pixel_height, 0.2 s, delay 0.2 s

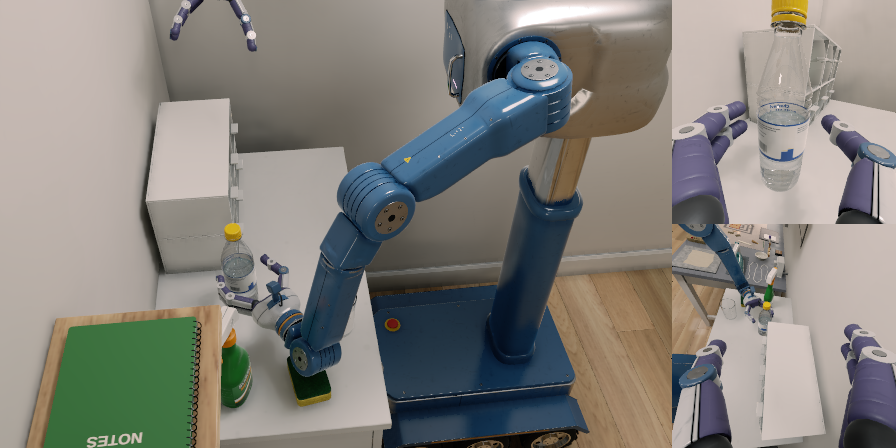R -238 675 1174, -6 56 -83, -96 -26 -10, 126, tips 0 -75 146, 12 74 147, -12 74 147. L -183 1015 867, -61 0 79, 79 0 61, 84, tips 0 51 145, 12 -50 146, -12 -50 146. Camera 1124, 0 71 70, 100 0 0

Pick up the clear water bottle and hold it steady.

R213036449 L229257101500499500490t500494500i500508500m500508500
